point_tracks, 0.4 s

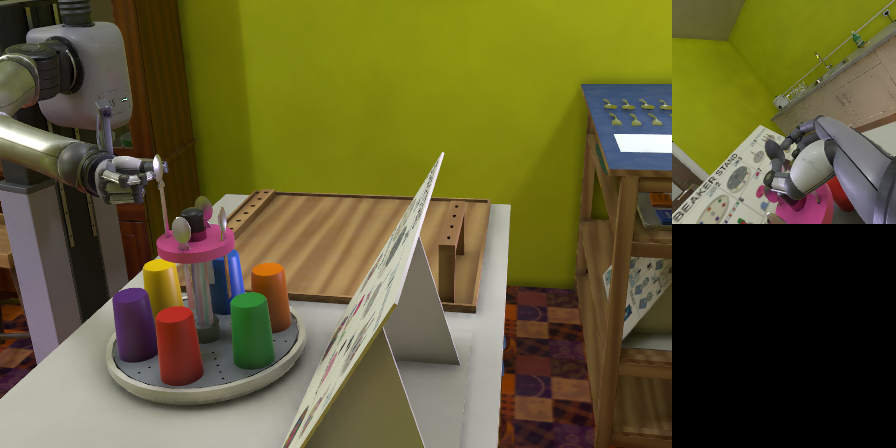R -223 -63 950, 96 0 -26, -25 34 -91, 9, tips 15 23 91, 15 52 92, 5 36 58, -8 35 51. Base. Camera 1336, -4 -93 -37
0: (77.0, 175.1, 0.981)
1: (164.5, 170.4, 0.963)
2: (154.1, 176.9, 0.937)
3: (0.015, 0.023, 0.091)
4: (0.015, 0.052, 0.092)
5: (0.005, 0.036, 0.058)
6: (-0.008, 0.035, 0.051)
base: (0.000, 0.000, 0.000)

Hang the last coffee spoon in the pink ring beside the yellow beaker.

0: (82.6, 215.9, 0.999)
1: (168.5, 212.2, 0.980)
2: (159.9, 218.7, 0.957)
3: (0.015, 0.025, 0.090)
4: (0.016, 0.049, 0.091)
